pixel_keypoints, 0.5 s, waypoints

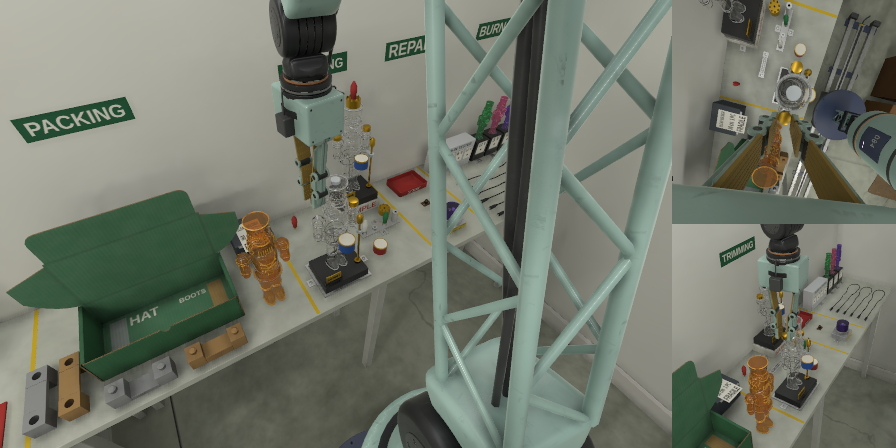R -51 -69 748, 0 70 71, 61 56 -56, 25. Camera 1566, 0 -70 -72

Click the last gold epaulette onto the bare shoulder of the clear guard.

R474390506474453498479460516
